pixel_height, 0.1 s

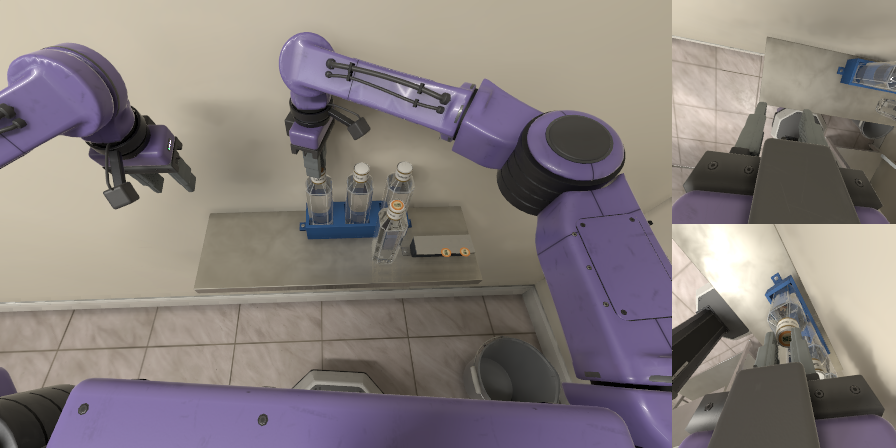R -40 462 418, 0 100 -1, 31 1 95, 20. L -274 403 329, -1 98 21, 100 0 3, 44. Base. Head 3 59. Camera 705, 0 85 52, 100 0 0

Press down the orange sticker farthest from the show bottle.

R314166246500500500500 L172181302 B500500500 E500500
